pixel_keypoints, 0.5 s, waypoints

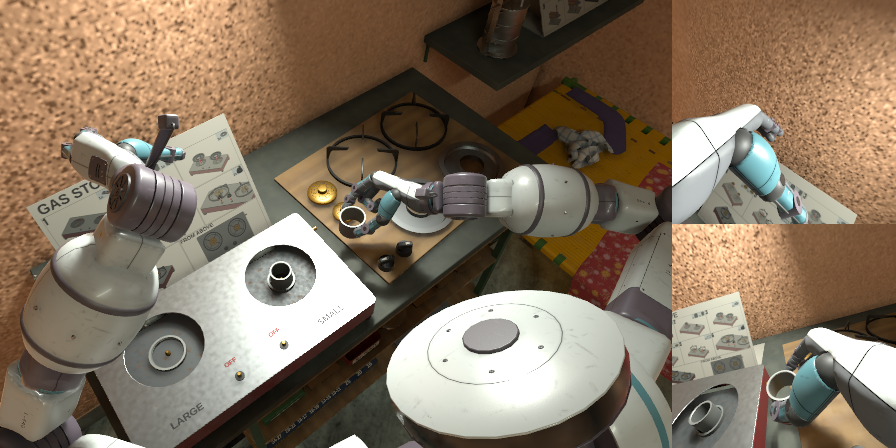R 40 -15 1112, -69 59 41, -33 -77 55, 32, tips 21 22 153, 21 94 155, 9 54 81. L -332 -126 830, 2 -28 96, 98 18 3, 119, tips 21 13 152, 30 -130 154, 6 -130 154. Camera 1013, 2 -59 -81

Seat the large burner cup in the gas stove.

R510454442477526440468506433t501514498i502486498m500502498 L263400500339395500255372500
